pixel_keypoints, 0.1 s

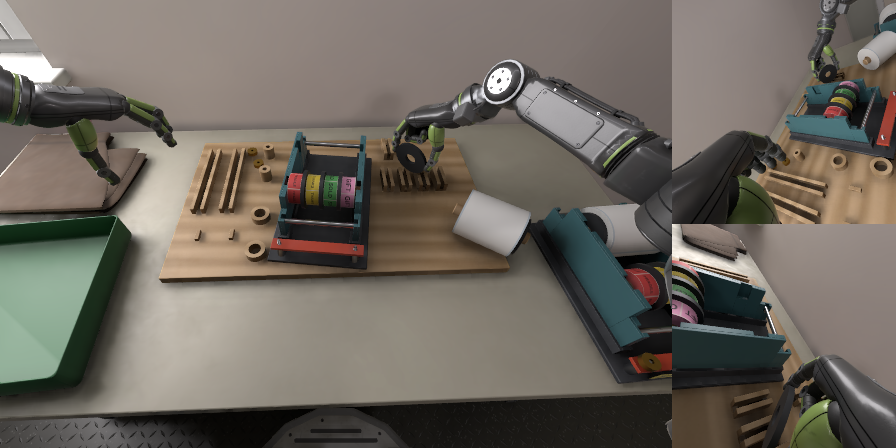R 161 -144 681, -15 65 74, -73 -58 36, 45, tips 15 6 124, 15 88 125, 6 44 63, -10 42 56, -22 41 51. L -303 -103 496, 19 56 81, -69 66 -30, 84, tips 15 3 124, 21 -96 125, 4 -97 125, -13 -96 121, -27 -95 107. Base. Head 0 52. Camera 546, 0 -62 -79

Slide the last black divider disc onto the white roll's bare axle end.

R597326482590414487568400476t501513500i501486500m500500500r500500500l501499500 L240295500274431498334369501t500501500i500500500m500499501r500500500l499497498 B500500500
